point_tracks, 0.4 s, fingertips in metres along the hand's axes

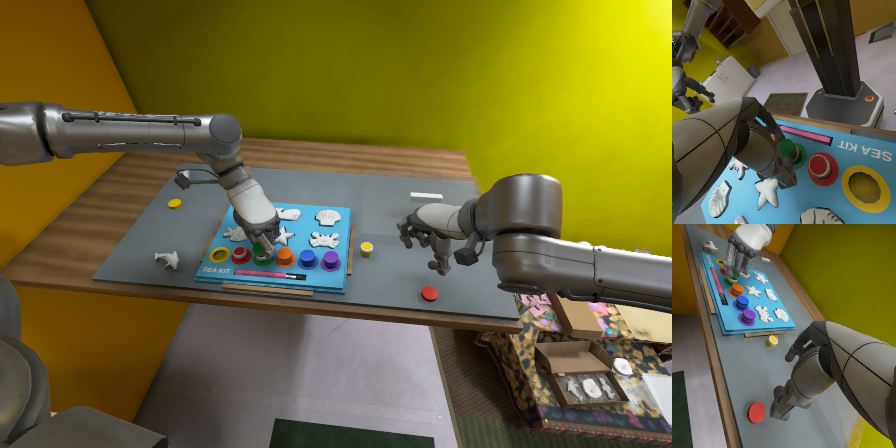R 160 62 594, -2 69 72, -57 -60 56, 27, tips 15 20 122, 17 81 123, 7 47 80, -11 43 71. L -161 54 666, 1 71 70, -70 -50 52, 16, tips 16 -28 122, 18 -72 124, 7 -49 68, -11 -46 60. Base. Head 15 46. Camera 575, 0 -70 -71
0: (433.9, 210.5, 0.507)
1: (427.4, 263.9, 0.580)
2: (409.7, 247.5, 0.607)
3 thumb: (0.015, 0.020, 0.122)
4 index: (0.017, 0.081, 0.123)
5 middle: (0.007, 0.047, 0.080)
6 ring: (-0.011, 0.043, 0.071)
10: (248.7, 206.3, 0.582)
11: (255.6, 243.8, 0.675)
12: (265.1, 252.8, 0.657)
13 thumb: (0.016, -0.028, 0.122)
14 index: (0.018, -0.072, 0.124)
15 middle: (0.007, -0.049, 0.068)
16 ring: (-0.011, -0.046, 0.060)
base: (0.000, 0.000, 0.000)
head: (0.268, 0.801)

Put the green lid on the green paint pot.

0: (433.2, 209.8, 0.508)
1: (427.0, 263.2, 0.581)
2: (409.3, 246.9, 0.608)
5 middle: (0.007, 0.047, 0.079)
10: (249.3, 208.2, 0.587)
11: (258.0, 246.9, 0.676)
12: (263.6, 252.1, 0.666)
13 thumb: (0.016, -0.033, 0.120)
14 index: (0.018, -0.066, 0.122)
15 middle: (0.007, -0.048, 0.069)
